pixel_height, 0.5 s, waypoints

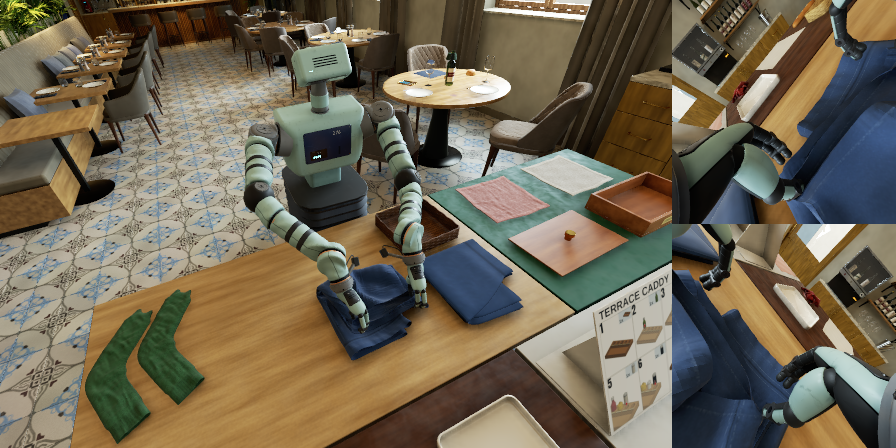R 12 798 561, 0 100 -1, 54 -1 -84, 32, tips 12 17 105, 18 62 106, 4 62 105. L 185 805 637, 0 100 0, -26 0 96, 30, tips 12 -18 104, 18 -61 105, 4 -61 105. Base. Camera 853, -4 62 78, 100 6 0

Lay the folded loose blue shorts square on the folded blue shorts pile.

R362327064485500490512t500494500i500506500m500506500 L419303057483500495514t501507500i500493500m500494500
